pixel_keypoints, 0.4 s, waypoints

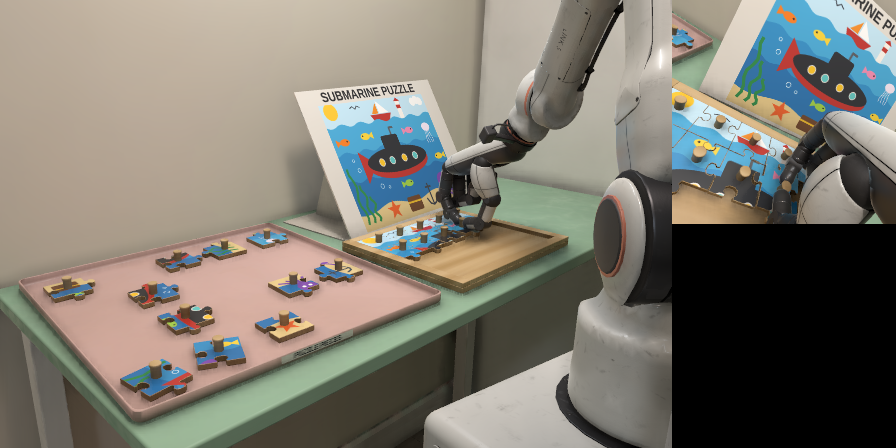R 239 7 1159, -4 95 32, -53 -29 79, 0, tips 25 51 154, 26 80 156, 9 64 89, -14 61 79, -31 59 72. Base. Camera 374, -1 -95 -30

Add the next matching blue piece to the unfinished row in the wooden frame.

R633415501630511499621504503t501505498i501496498m500500500r500500500l501500501 B500500500
